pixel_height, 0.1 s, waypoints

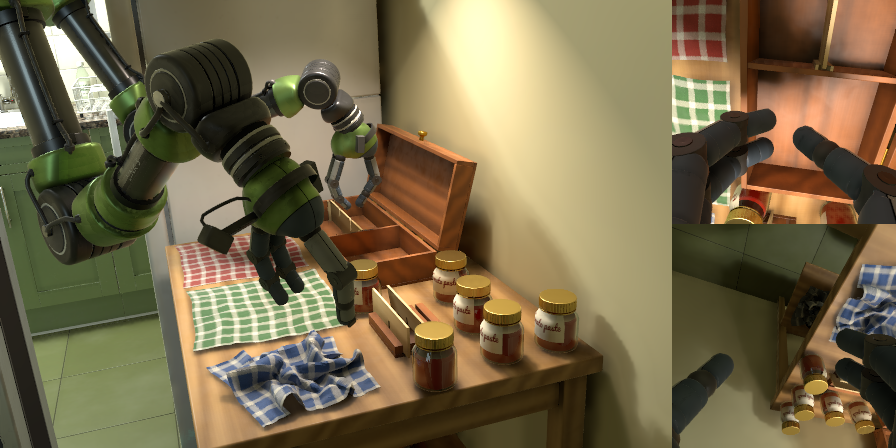R -42 288 611, 19 97 17, -67 0 75, 72, tips 0 -45 145, 12 44 147, -12 44 147. L 6 386 1252, -9 100 -4, 95 10 28, 12, tips 0 15 145, 12 -14 146, -12 -14 146. Base. Camera 522, -2 33 94, 100 7 0

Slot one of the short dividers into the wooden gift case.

R314297233501500500499t500499500i500501500m500501500 L357209140502500501499t500500500i500500500m500500501 B500500500
